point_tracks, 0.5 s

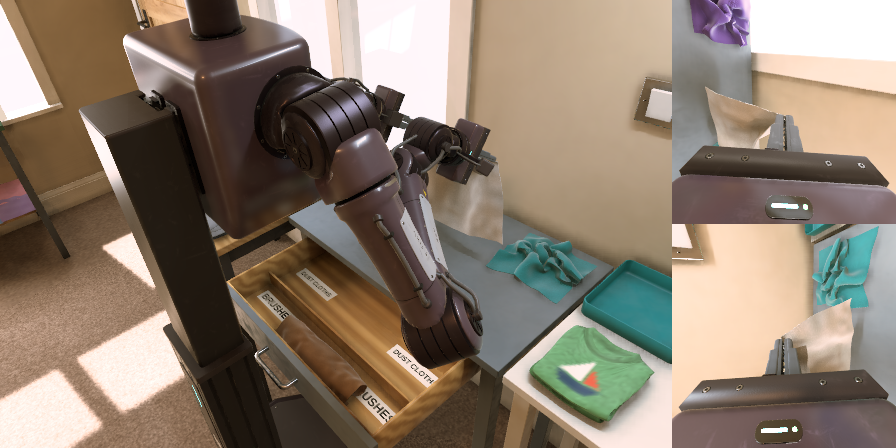R 306 -128 983, 71 8 70, -35 90 25, 2. L 169 -231 1123, 72 7 69, 34 -91 -25, 2. Base. Camera 1613, -10 -80 -59
0: (454.5, 148.3, 0.899)
1: (489.1, 154.4, 0.980)
2: (484.4, 164.5, 0.986)
10: (373.8, 110.5, 1.040)
11: (409.9, 118.2, 1.120)
12: (406.4, 127.3, 1.126)
base: (0.000, 0.000, 0.000)

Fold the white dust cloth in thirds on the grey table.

0: (458.2, 145.6, 0.922)
1: (491.7, 151.9, 1.003)
2: (486.7, 162.6, 1.009)
10: (377.1, 106.8, 1.064)
11: (412.2, 114.9, 1.145)
12: (408.3, 124.5, 1.150)
